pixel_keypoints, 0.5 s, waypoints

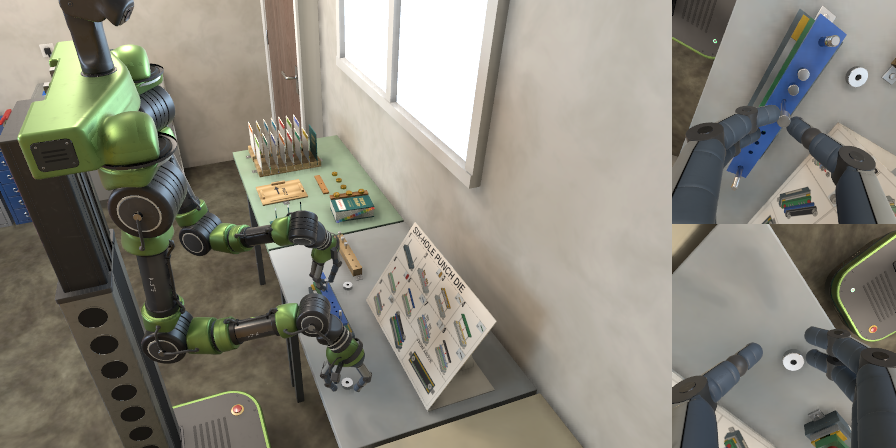R 25 394 1256, 2 82 57, -97 -11 20, 38, tips 0 -28 145, 12 27 146, -12 27 146. L -23 163 1497, 5 82 57, 71 -43 55, 14, tips 0 11 146, 12 -12 145, -12 -29 147. Base. Camera 1935, -2 -82 -57

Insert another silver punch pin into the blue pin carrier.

R508688500522741499497734500t500500500i500500500m500500500 L489536503494581501488588505t500498499i500503499m500500500 B500500500
